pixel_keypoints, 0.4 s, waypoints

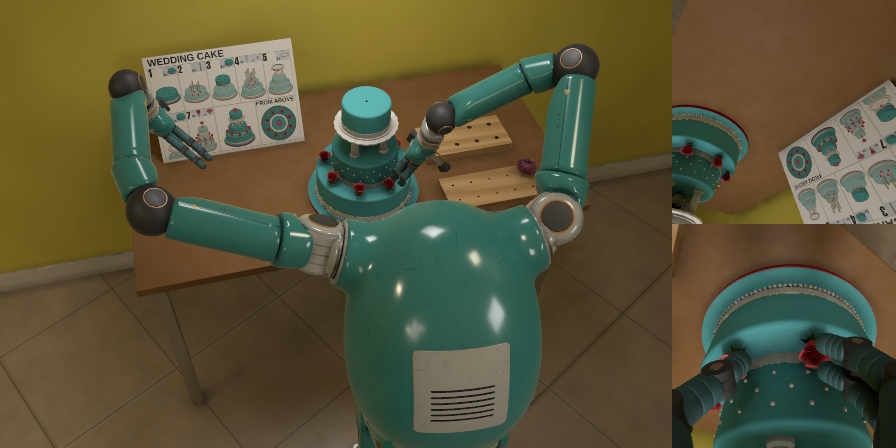R 183 -132 1726, -23 45 86, -66 58 -48, 46, tips 0 -32 146, 12 30 147, -12 32 147. L -373 -184 1583, 22 40 89, -79 -46 40, 126, tips 0 102 126, 12 -101 129, -12 -102 128. Base. Camera 2104, 0 -65 -76

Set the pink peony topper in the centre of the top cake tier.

R643367527627392526615421519t500494500i500507500m500507500 L317340500320363500363401500t500500499i500499500m500500500 B500500500
